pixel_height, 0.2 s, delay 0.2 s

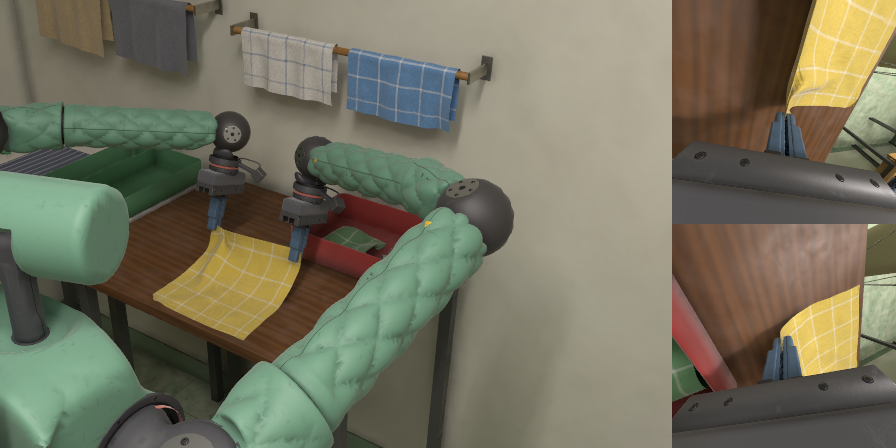R -70 830 1369, -20 94 -29, -52 -35 -78, 2. L -256 827 1494, -18 94 -29, -51 -34 -79, 2. Camera 903, 1 48 88, 100 -2 0

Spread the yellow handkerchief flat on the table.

R300250074500500500501 L219220075500500500501
